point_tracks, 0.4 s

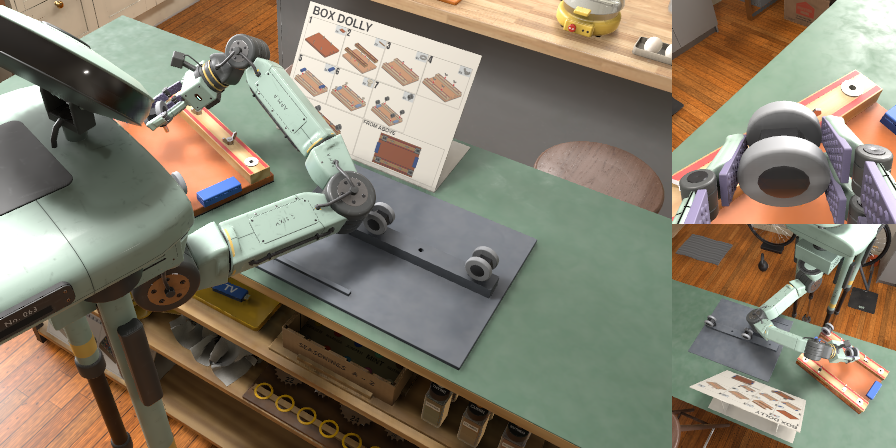R -374 -230 1486, -82 43 38, -3 -69 72, 48. Base. Camera 1894, 2 -72 -69
0: (199.5, 84.7, 1.441)
1: (154.4, 123.1, 1.462)
2: (159.4, 104.3, 1.511)
base: (0.000, 0.000, 0.000)

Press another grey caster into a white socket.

0: (162.3, 66.4, 1.532)
1: (119.8, 104.4, 1.511)
2: (113.2, 91.6, 1.546)
